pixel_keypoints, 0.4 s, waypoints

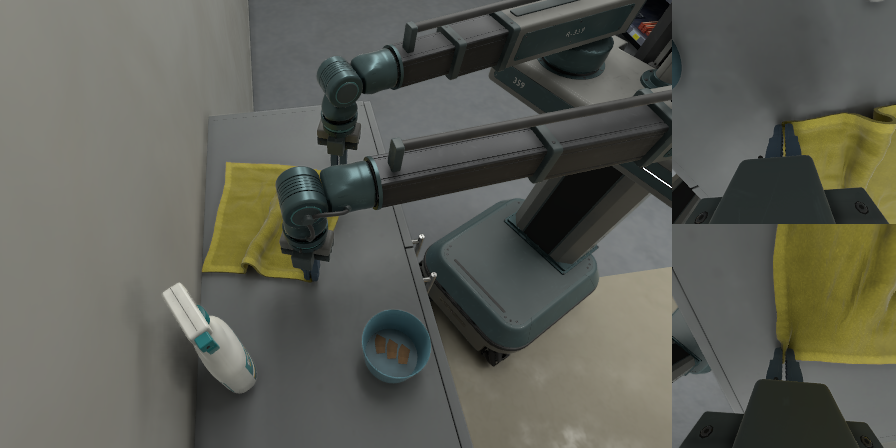R 6 -114 873, 0 55 84, -98 -17 11, 4. L -46 94 735, 1 55 84, -98 -17 12, 3. Camera 681, 0 -55 -84

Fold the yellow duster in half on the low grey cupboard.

R506360505506421505498418503 L483522504474568503489572505
